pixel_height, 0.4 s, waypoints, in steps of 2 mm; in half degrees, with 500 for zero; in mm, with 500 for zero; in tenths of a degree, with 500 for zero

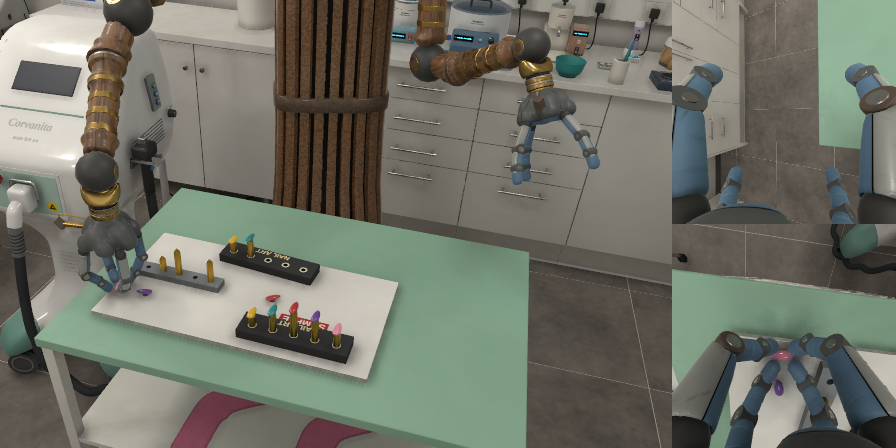R -453 899 1091, 0 100 0, 80 0 60, 25, tips 0 -23 178, 21 0 177, 0 21 177, -21 0 177. L 529 642 1232, 25 82 -52, -91 2 -40, 195, tips 0 110 179, 110 0 179, 0 -110 179, -110 0 179. Base. Camera 1721, 2 55 83, 100 -4 0

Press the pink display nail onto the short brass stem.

R117280412500500500495t500502502i498500502m500498502r502500502 L556168540m500500500 B500500500
